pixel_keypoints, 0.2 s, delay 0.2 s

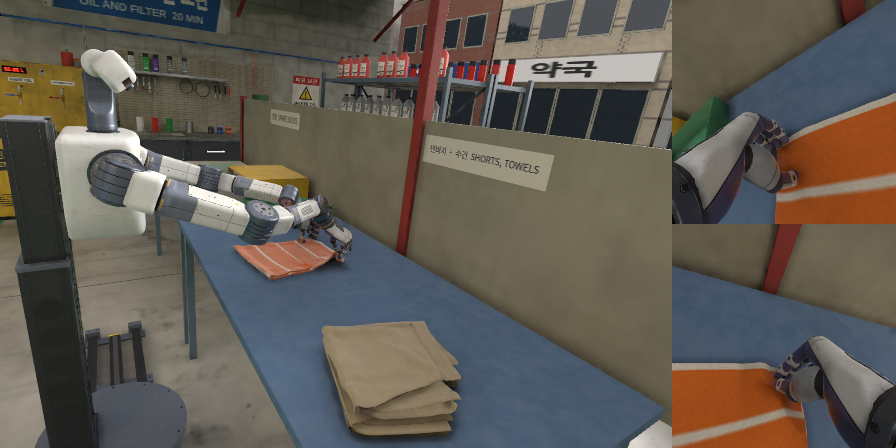R 10 107 1449, -12 86 50, 99 7 11, 0, tips 16 39 125, 22 52 126, 6 53 125, -12 47 122, -28 49 109. L -113 61 1627, -5 95 31, -68 20 -71, 44, tips 15 -17 125, 21 -76 125, 4 -76 125, -13 -76 122, -28 -79 109. Base. Camera 580, 8 -95 -30

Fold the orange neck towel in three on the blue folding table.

R506500500t505540478i498479489m499488494r500501500l500501500 L473481501466525499479519504t500500500i500500500m500500500r500500500l500500500 B500500500
